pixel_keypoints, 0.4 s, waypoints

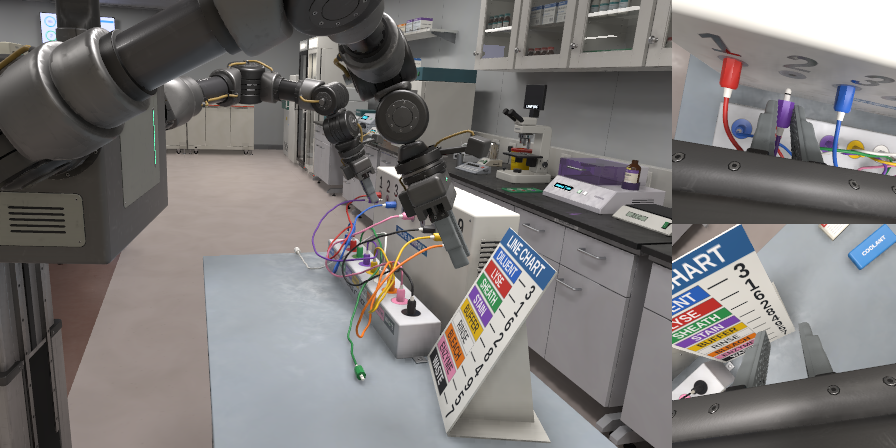R 175 43 761, 41 90 11, -26 23 -94, 32. L 99 -73 1456, 41 84 34, 25 26 -93, 15. Base. Camera 519, 5 -97 -25

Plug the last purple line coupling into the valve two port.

R589428500 L526401504545459509543457499 B500500500
